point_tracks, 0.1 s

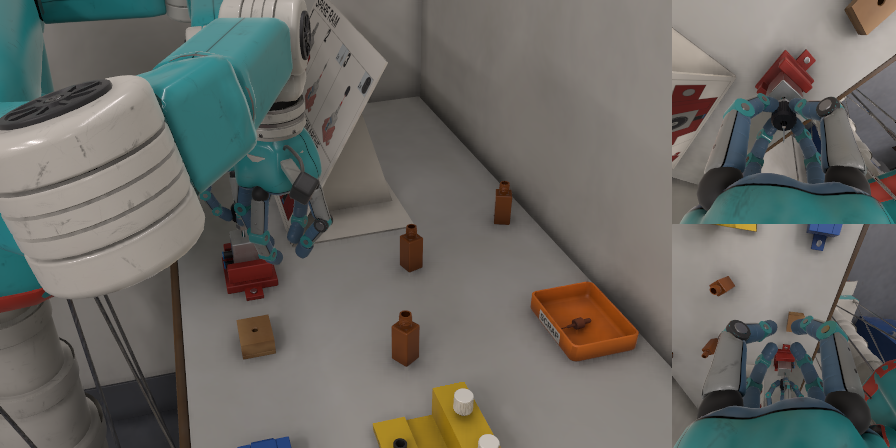R -52 19 724, 4 85 52, -91 -19 38, 26, tips 0 -19 123, 20 0 123, 0 20 124, -20 0 123. L -127 -18 943, 5 85 52, 19 50 -84, 20, tips 0 17 122, 17 0 123, 0 -16 122, -16 0 123. Base. Camera 573, -5 -85 -52
0: (273.6, 133.7, 0.661)
1: (303.5, 245.9, 0.716)
2: (264.3, 237.1, 0.733)
3: (0.000, -0.019, 0.123)
4: (0.020, 0.000, 0.123)
5: (0.000, 0.020, 0.124)
6: (-0.020, 0.000, 0.123)
10: (228.1, 126.5, 0.880)
11: (241.2, 217.0, 0.926)
12: (238.8, 202.4, 0.960)
13: (0.000, 0.017, 0.122)
14: (0.017, 0.000, 0.123)
15: (0.000, -0.016, 0.122)
16: (-0.016, 0.000, 0.123)
base: (0.000, 0.000, 0.000)

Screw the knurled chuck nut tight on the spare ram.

0: (274.2, 134.0, 0.662)
1: (304.3, 246.2, 0.716)
2: (264.5, 237.3, 0.733)
6: (-0.021, 0.000, 0.123)
10: (228.5, 126.0, 0.880)
11: (236.5, 214.2, 0.932)
12: (244.0, 204.7, 0.952)
13: (0.000, -0.003, 0.110)
14: (-0.013, 0.000, 0.103)
15: (0.000, 0.012, 0.103)
16: (0.013, 0.000, 0.103)
